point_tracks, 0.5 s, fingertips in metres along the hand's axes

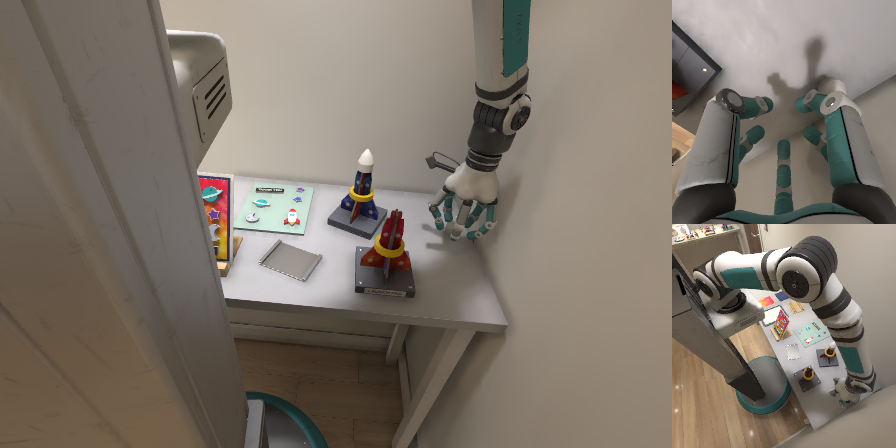R 266 4 696, -7 79 61, 99 12 -5, 51, tips 0 -34 146, 32 -10 147, 20 27 146, -20 27 147, -32 -11 147. Base. Camera 1333, 7 -79 -61
0: (474.4, 177.1, 0.623)
1: (439.5, 223.0, 0.697)
2: (472.3, 227.1, 0.694)
3 thumb: (0.000, -0.034, 0.146)
4 index: (0.032, -0.010, 0.147)
5 middle: (0.020, 0.027, 0.146)
6 ring: (-0.020, 0.027, 0.147)
7 little: (-0.032, -0.011, 0.147)
base: (0.000, 0.000, 0.000)

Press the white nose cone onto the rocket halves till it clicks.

0: (469.4, 163.6, 0.659)
1: (442.5, 210.2, 0.736)
2: (474.7, 211.0, 0.728)
4 index: (0.032, -0.011, 0.147)
7 little: (-0.032, -0.011, 0.146)
